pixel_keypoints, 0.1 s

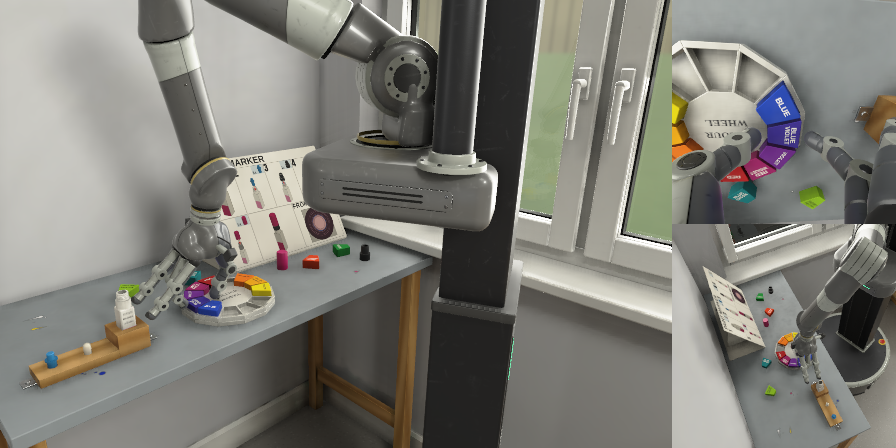R -292 150 1109, -17 91 38, -71 15 -69, 53, tips 0 -40 176, 30 119 162, 0 36 178, -30 121 161. Camera 541, 1 -95 -31

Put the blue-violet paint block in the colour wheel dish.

R366512501378582502345594499t500497500i500505496m500503500r500503497
